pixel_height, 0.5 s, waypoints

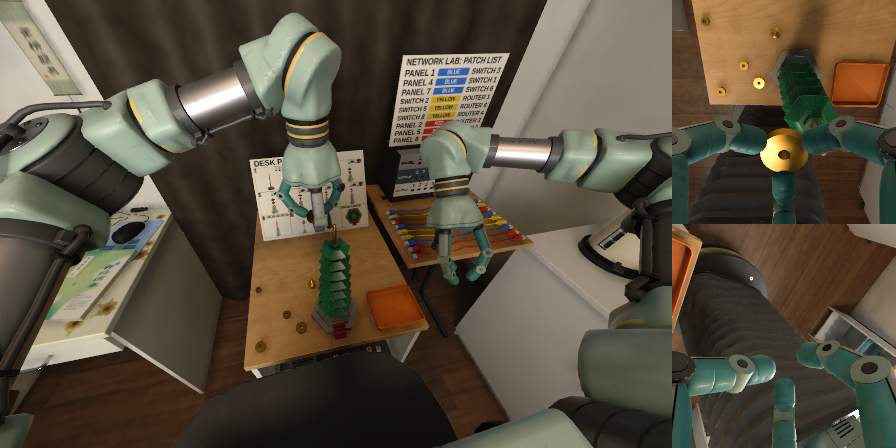R 236 356 264, 13 80 -58, 17 -59 -79, 22, tips 0 -16 133, 18 10 147, -18 11 146. L -39 271 327, 0 100 1, 73 -1 68, 29, tips 0 23 132, 20 -11 132, -19 -11 132. Base. Camera 617, 0 66 75, 100 0 0

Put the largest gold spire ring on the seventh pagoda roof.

R457272260500500500499t500500500i500500501m500499500 L334220344500500500485t500498499i496502498m504502497 B500500500
